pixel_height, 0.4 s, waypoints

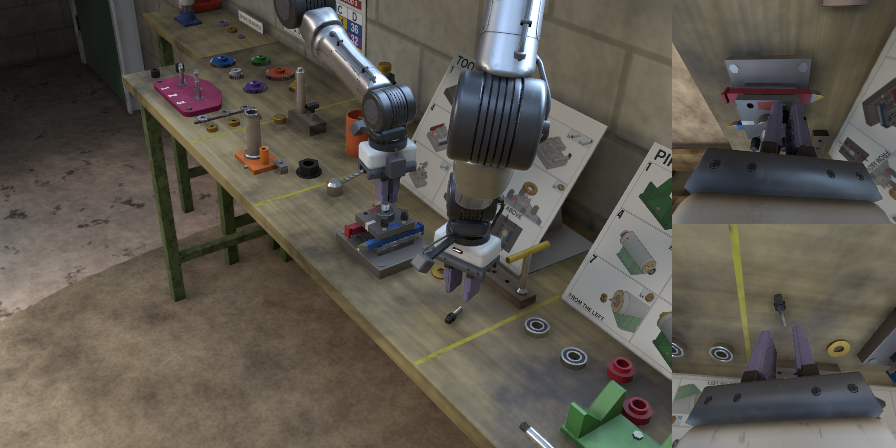R 203 760 971, 0 100 0, -76 0 65, 24. L 89 715 1195, 0 100 -1, 94 0 35, 9. Base. Camera 818, 0 55 84, 100 1 0

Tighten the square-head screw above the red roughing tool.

R461285057 L385192103500603499497 B500500500
